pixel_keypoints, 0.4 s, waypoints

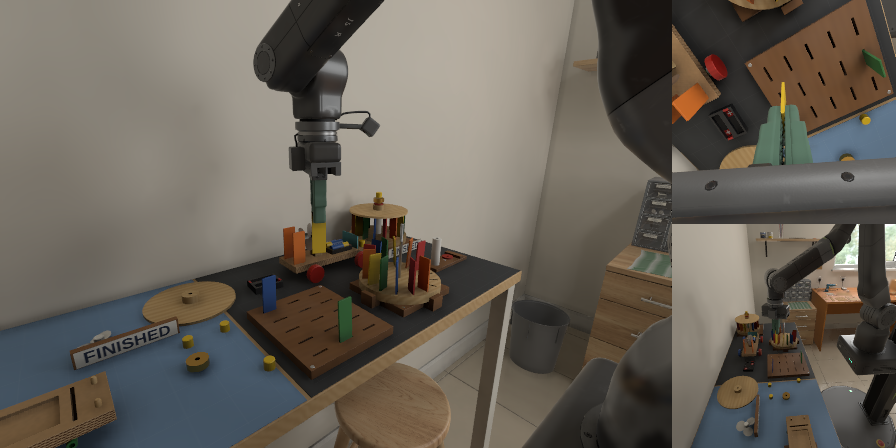R -30 -15 568, 0 96 28, 28 27 -92, 2. Base. Camera 1117, 0 -96 -28

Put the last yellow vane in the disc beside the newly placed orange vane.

R563373532559477526559480535 B500500500
